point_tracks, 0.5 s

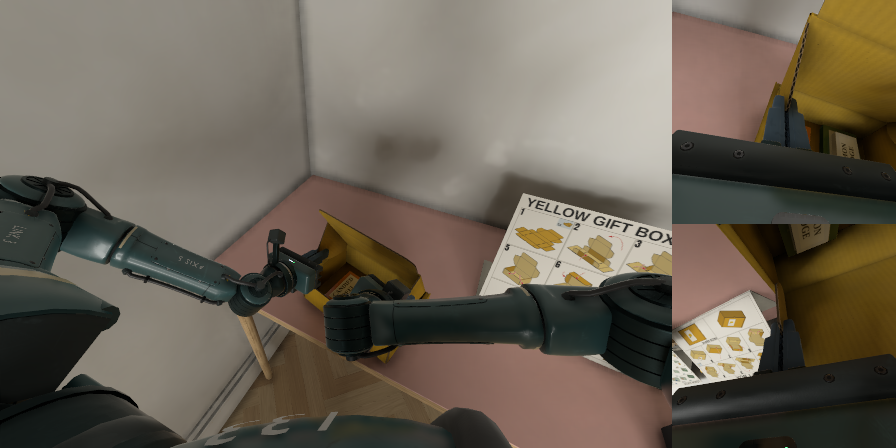R 133 142 521, 56 7 83, -68 -53 51, 2. L -33 68 643, 56 -26 78, 82 33 -47, 2. Base. Head 24 41. Camera 614, 0 -76 -65
0: (377.8, 309.5, 0.422)
1: (409.7, 301.5, 0.516)
2: (400.4, 293.9, 0.527)
10: (284.9, 273.2, 0.549)
11: (324.8, 254.1, 0.638)
12: (317.3, 250.4, 0.648)
base: (0.000, 0.000, 0.000)
head: (0.411, 0.714)

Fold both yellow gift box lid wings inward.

0: (362.0, 341.6, 0.441)
1: (401.8, 315.2, 0.525)
2: (393.6, 308.0, 0.535)
10: (282.1, 294.7, 0.576)
11: (321.5, 264.1, 0.650)
12: (315.0, 260.8, 0.660)
